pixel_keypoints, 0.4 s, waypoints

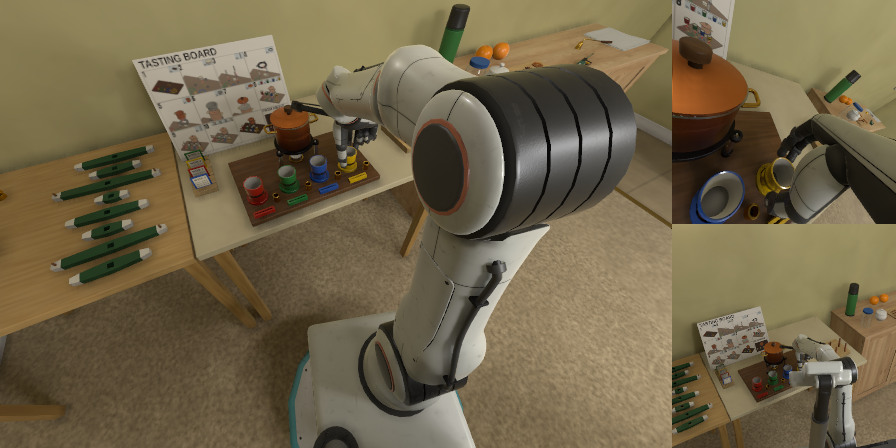R 37 -220 809, 0 57 82, 33 -78 54, 63, tips 22 24 177, 34 108 178, 9 108 178, -14 58 90, -31 56 82. Base. Camera 614, 0 -57 -82

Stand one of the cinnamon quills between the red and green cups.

R513327471508394477515371472t499501500i500500499m500500500r500500504l501499502 B500500500
